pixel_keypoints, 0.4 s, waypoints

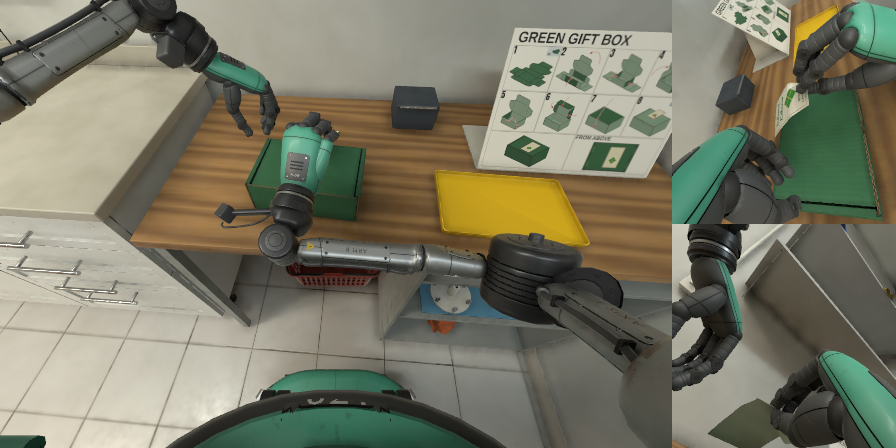R -43 -163 475, 22 -55 80, 7 -81 -58, 0, tips 15 41 124, 21 51 126, 4 54 125, -13 48 121, -28 50 110. L -159 -192 524, -3 62 78, -94 25 -23, 19, tips 15 -30 125, 21 -64 126, 4 -64 126, -13 -64 121, -28 -66 109. Base. Head 0 49. Camera 480, 0 -57 -82

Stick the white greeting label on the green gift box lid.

R444403492470376494471360493t500506498i500495498m500498499l500500500 L408259500411360499433354501t500500500i500500500r500500500l500499500 B500500500
